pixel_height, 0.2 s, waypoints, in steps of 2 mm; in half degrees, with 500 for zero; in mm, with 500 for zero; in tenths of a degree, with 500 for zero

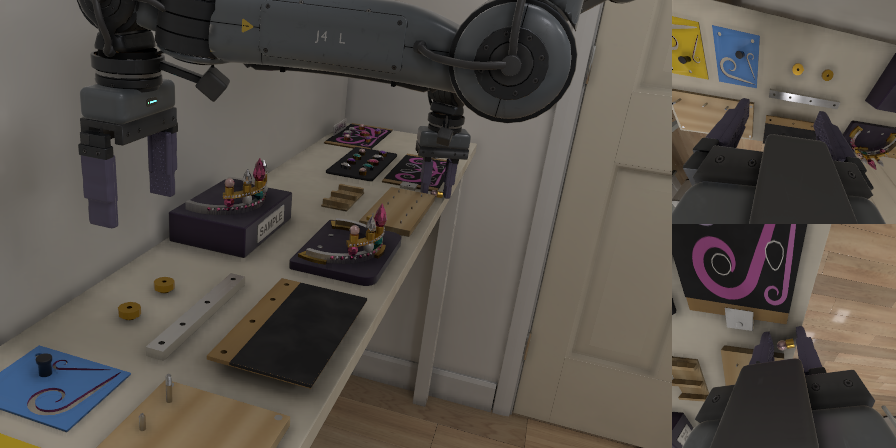R 231 415 1207, 0 100 0, 100 0 2, 34. L -197 256 648, 0 100 0, 33 0 94, 94. Base. Camera 1247, 3 38 92, 100 -8 0

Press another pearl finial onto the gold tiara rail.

R435189416500500500466 L134197496
